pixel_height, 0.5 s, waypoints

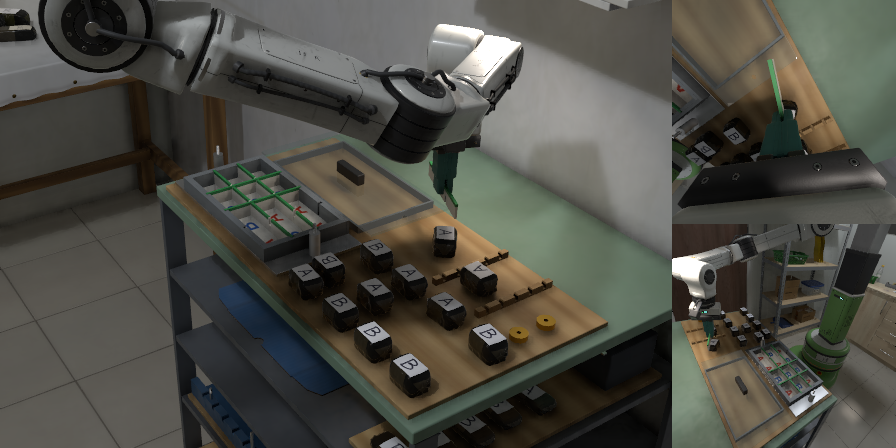R 179 756 1378, -1 100 -1, 98 1 19, 3. Base. Camera 871, 0 52 86, 100 -1 0

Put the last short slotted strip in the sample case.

R364177119497567502497
